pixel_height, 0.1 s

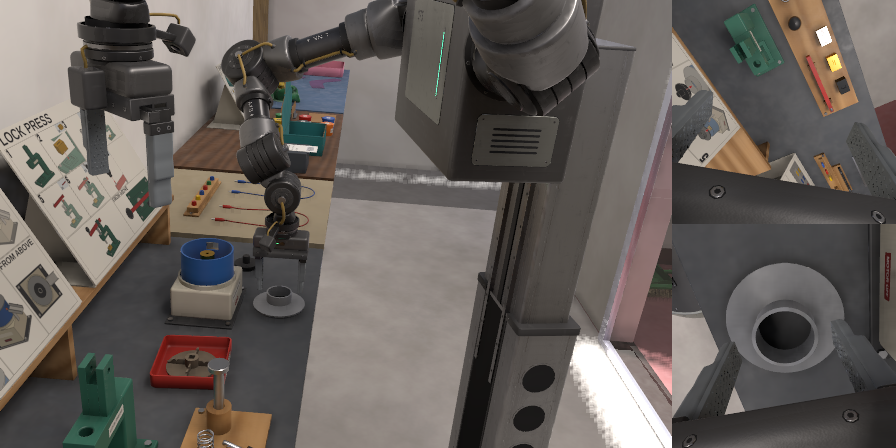R -75 631 1149, 0 100 0, -100 0 3, 74. L -201 217 603, 0 100 0, 74 0 -68, 110. Base. Camera 685, 3 39 92, 100 -7 0

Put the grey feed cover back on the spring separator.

R279291037500500500500 L126176468 B500500500
